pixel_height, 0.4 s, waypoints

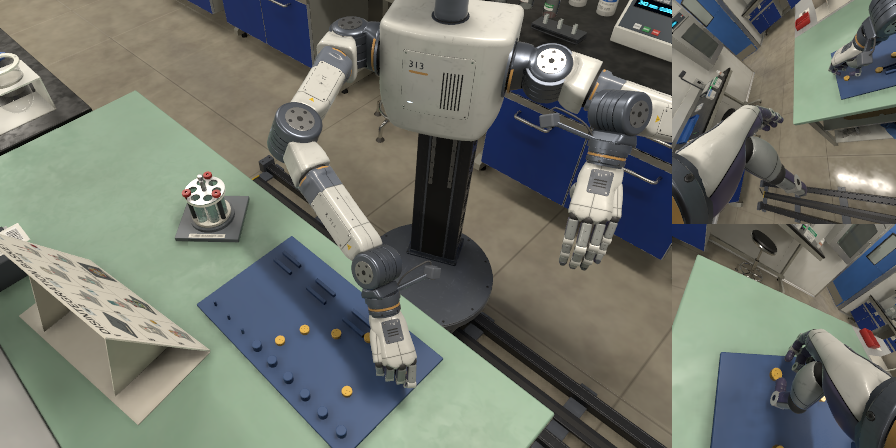R 71 980 502, 1 100 -5, 23 -5 -97, 17, tips 17 25 106, 17 69 108, 6 44 74, -10 40 66, -22 39 60. L 374 750 635, 0 100 0, 37 0 93, 96, tips 15 12 123, 21 -105 124, 4 -107 125, -13 -106 122, -28 -105 102. Base. Camera 1008, -4 74 67, 100 6 0

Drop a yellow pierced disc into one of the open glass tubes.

R399375006499500499501t500500500i500500500m500500501r500500500l500500500 L570235258t500500500m500499500r500501500l500500500 B500500500
